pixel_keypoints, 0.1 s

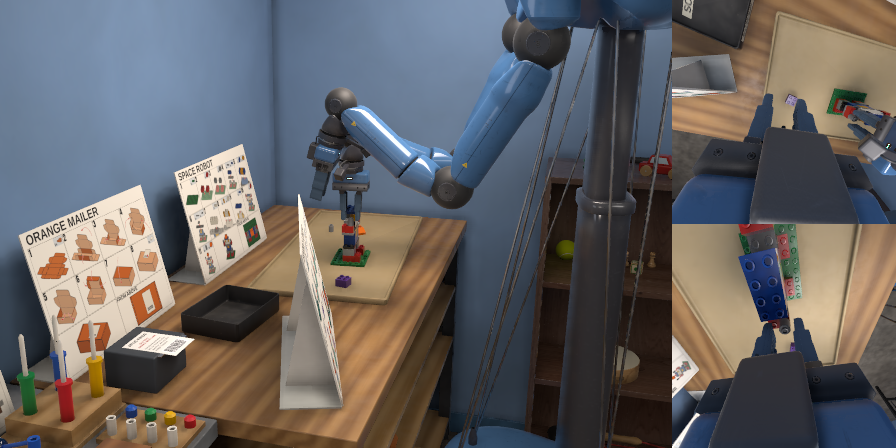R 40 -24 2041, 0 96 28, 98 6 -17, 27. L -43 -77 1817, -24 90 37, 19 -33 93, 30. Base. Camera 706, 0 -96 -28

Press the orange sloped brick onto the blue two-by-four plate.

R517403502505466502522469503 L493382500 B500500500
